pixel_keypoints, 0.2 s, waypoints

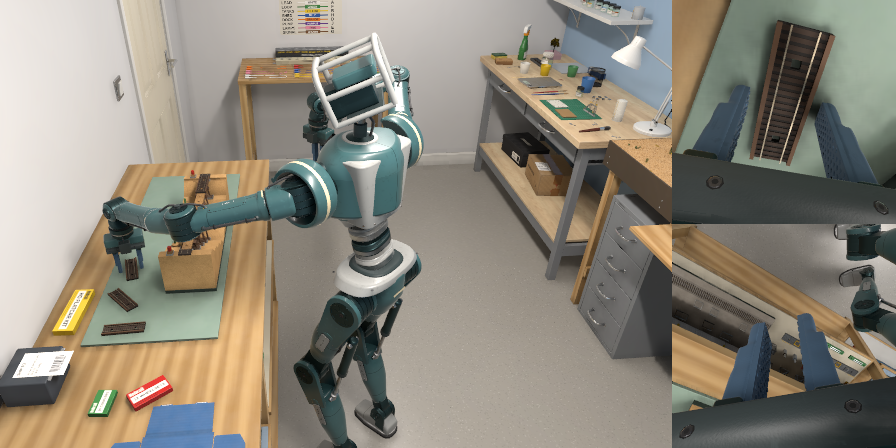R -60 -233 1928, 0 84 54, 76 35 -55, 22. L -645 133 1688, 0 85 53, 93 -19 31, 52. Base. Camera 1047, 0 -84 -54

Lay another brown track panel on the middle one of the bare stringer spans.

R482355500478399500487404500 L288514500303559498287563502 B500500500
